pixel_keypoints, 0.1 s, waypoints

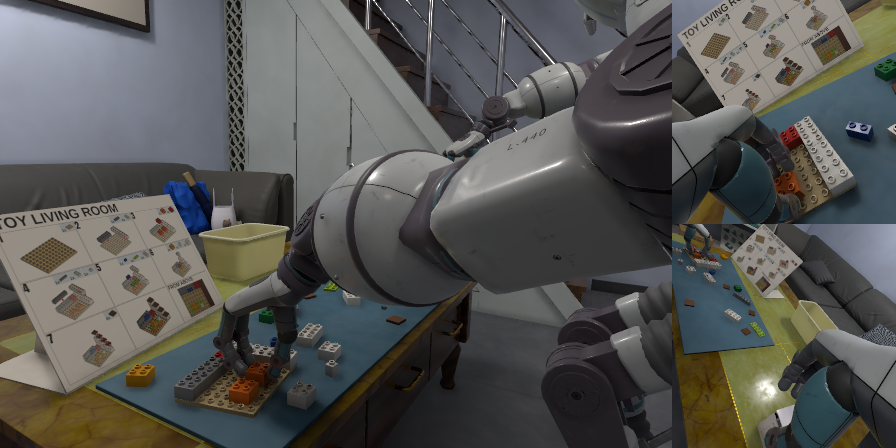R 377 -119 1339, -2 99 16, -98 2 -20, 50, tips 22 23 153, 30 93 155, 6 93 154. L -120 218 678, -5 98 20, 95 11 -30, 27, tips 22 -33 153, 34 -81 155, 9 -81 154. Camera 369, 1 -99 -16

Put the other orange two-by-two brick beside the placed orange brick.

R623382500632441501609441499t500500500i500500500m500500499 L422599502437714499407704502t500501500i500499500m500499500
